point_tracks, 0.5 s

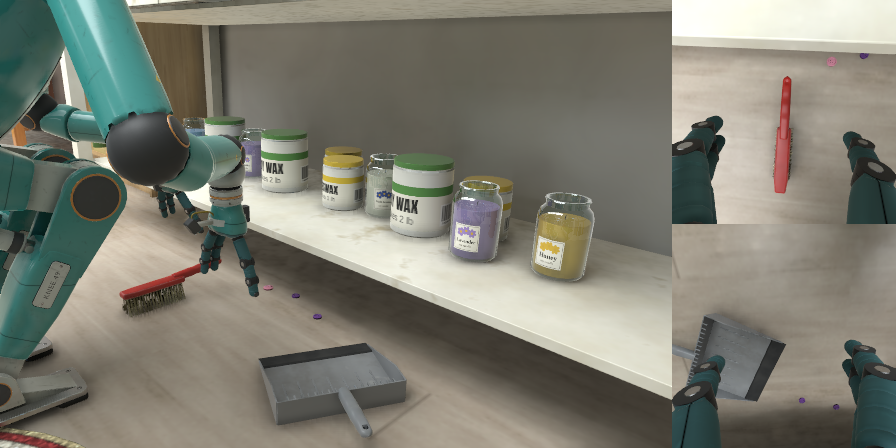R -202 100 1002, -2 95 31, -71 -23 67, 126, tips 0 -75 146, 12 74 147, -12 74 147. L -388 -13 1326, 14 83 54, 72 29 -64, 126, tips 0 75 145, 12 -74 147, -12 -74 147. Camera 628, 2 -95 -32
0: (226.3, 215.3, 0.965)
1: (252.2, 287.2, 0.954)
2: (208.5, 264.2, 1.051)
3: (0.000, -0.075, 0.146)
4: (0.012, 0.074, 0.147)
5: (-0.012, 0.074, 0.147)
10: (167.1, 175.9, 1.262)
11: (197.7, 226.2, 1.280)
12: (167.1, 209.7, 1.373)
13: (0.000, 0.075, 0.145)
14: (0.012, -0.074, 0.147)
15: (-0.012, -0.074, 0.147)

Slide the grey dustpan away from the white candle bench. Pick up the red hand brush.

0: (228.6, 238.0, 0.980)
1: (254.1, 309.1, 0.969)
2: (210.8, 284.3, 1.067)
10: (169.3, 193.5, 1.277)
11: (199.4, 243.0, 1.295)
12: (169.0, 225.6, 1.388)
